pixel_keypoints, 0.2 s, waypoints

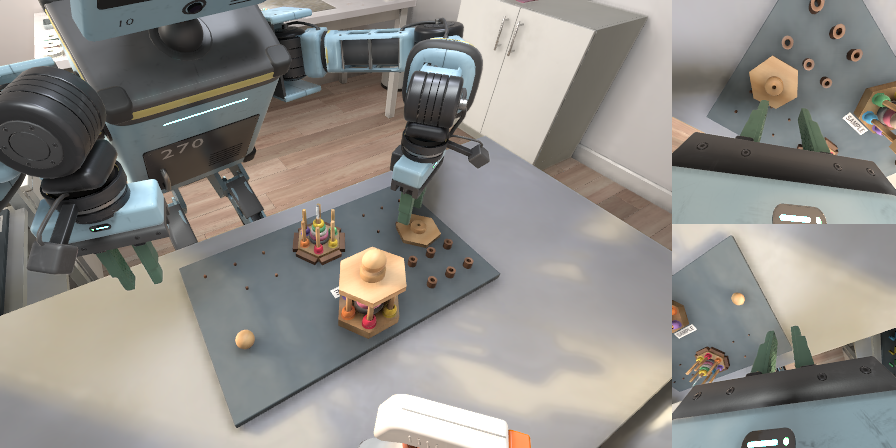R -239 63 453, 0 71 71, -95 22 -22, 21. L 135 -27 665, -1 71 70, -53 59 -61, 43. Base. Camera 531, 1 -71 -71

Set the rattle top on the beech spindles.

R263465502324568500288581500 L596399523577495522590466520 B500500500
